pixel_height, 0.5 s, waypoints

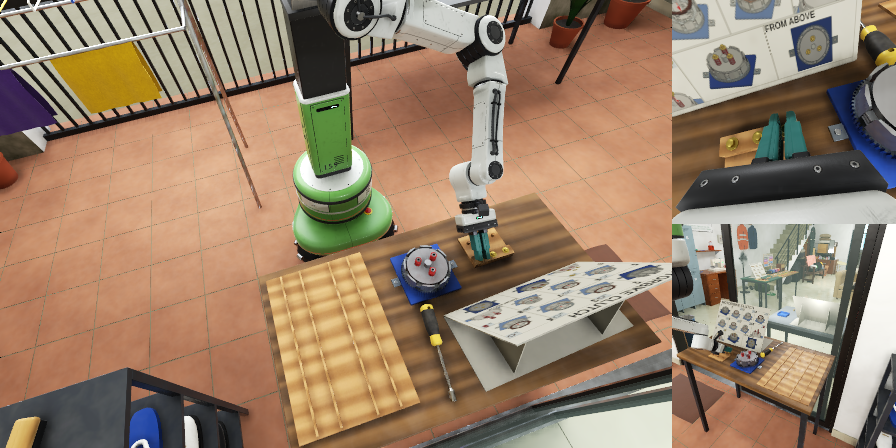R 345 849 449, 16 61 -78, -98 0 -20, 10. Base. Camera 884, -6 83 56, 100 7 0

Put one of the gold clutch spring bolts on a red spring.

R483250060500500500497 B500500500
